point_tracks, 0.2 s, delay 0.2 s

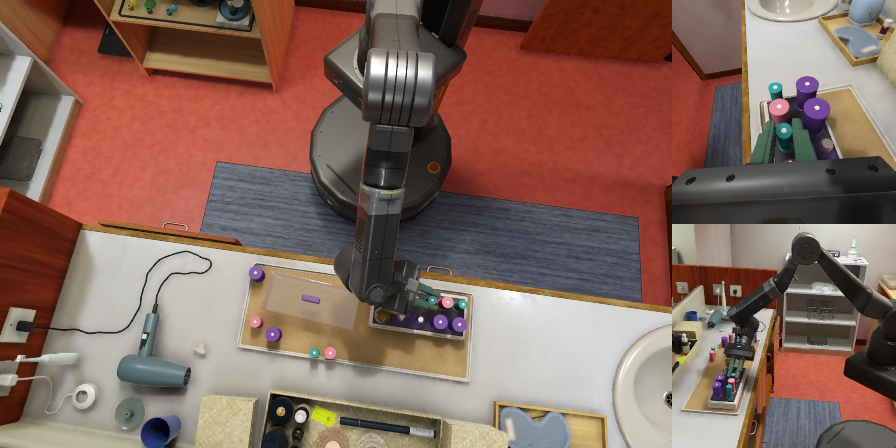R 217 171 973, 79 37 49, -27 93 -26, 19. Camera 1073, 0 -27 -96
0: (392.7, 283.2, 0.915)
1: (433.2, 290.7, 0.978)
2: (429.6, 307.6, 0.968)

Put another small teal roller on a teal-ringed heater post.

0: (392.7, 283.4, 0.915)
1: (433.9, 287.6, 0.981)
2: (428.8, 311.0, 0.967)
